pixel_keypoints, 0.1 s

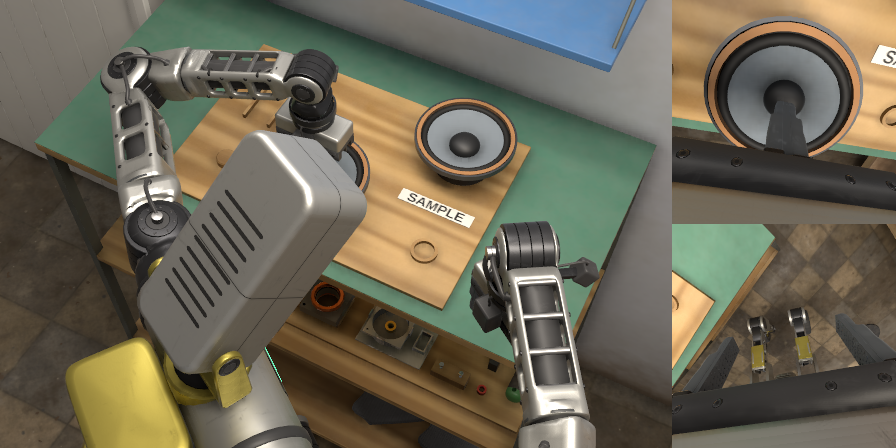R 211 146 1192, 3 56 83, 43 74 -52, 110. L -30 -91 1495, 3 56 83, 86 40 -30, 0. Base. Camera 1279, -3 -56 -83

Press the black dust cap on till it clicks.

L477342502 B500500500
